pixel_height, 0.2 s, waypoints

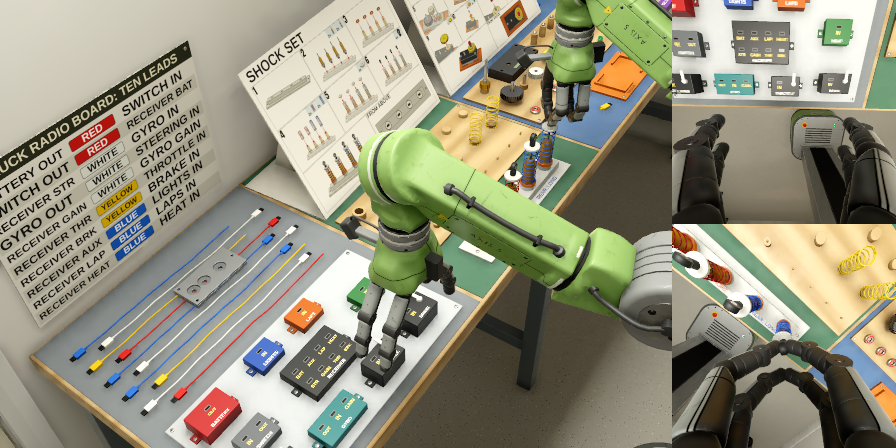R 326 781 1062, 0 100 1, -9 -1 100, 1, tips 18 -9 146, 18 8 146, -18 6 145, -18 -4 146. L 28 758 616, 0 100 0, 61 0 79, 126, tips 18 74 147, 18 -74 147, -18 -74 147, -18 74 147. Base. Camera 910, -6 69 72, 100 8 0

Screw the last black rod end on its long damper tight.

R561116128499527500499t500520488i500470481m500472482r500529481 L406315152 B500500500
